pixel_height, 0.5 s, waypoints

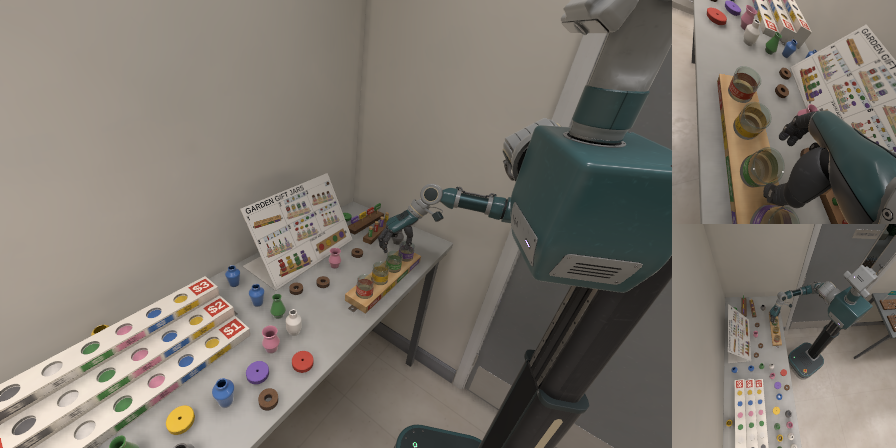R 230 659 918, 1 100 -1, -99 0 -15, 63, tips 15 8 124, 24 86 125, 6 86 126, -10 40 66, -21 39 60. Base. Camera 780, 2 53 85, 100 -3 0

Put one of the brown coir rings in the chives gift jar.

R386239134500506501491t500503500i500498500m500498500r500501500l500500499 B500500500
